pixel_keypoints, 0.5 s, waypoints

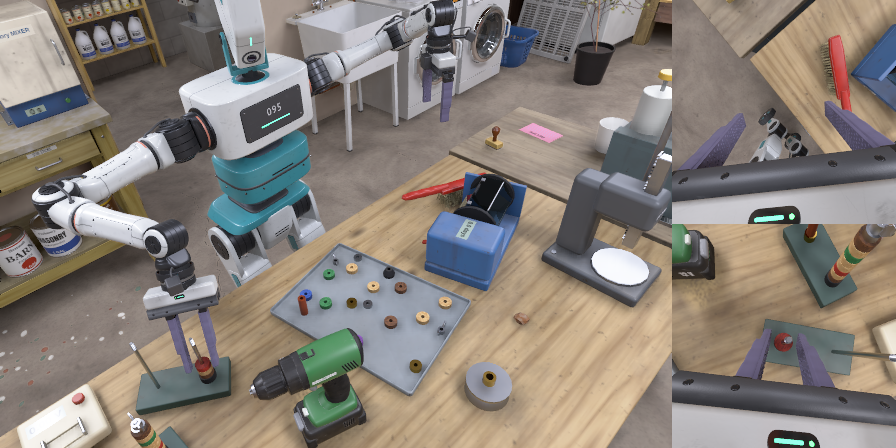R -266 273 890, 17 95 25, -97 21 -12, 41. L 291 -342 1316, 9 77 64, 20 61 -76, 128. Base. Camera 832, -9 -77 -64

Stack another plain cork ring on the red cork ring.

R340565446374646449341658448 B500500500
